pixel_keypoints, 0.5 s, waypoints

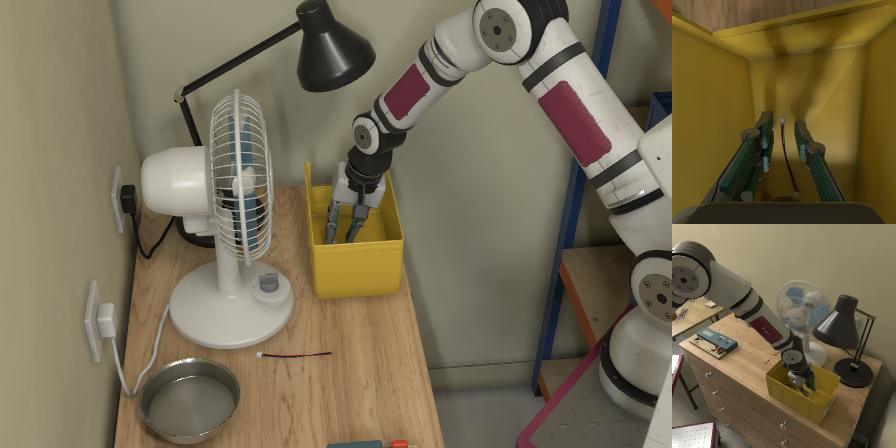R 9 14 1663, -25 67 70, 97 17 17, 26. Camera 1105, -1 -77 -63

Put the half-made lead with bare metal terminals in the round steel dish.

R534406414500479419524471428
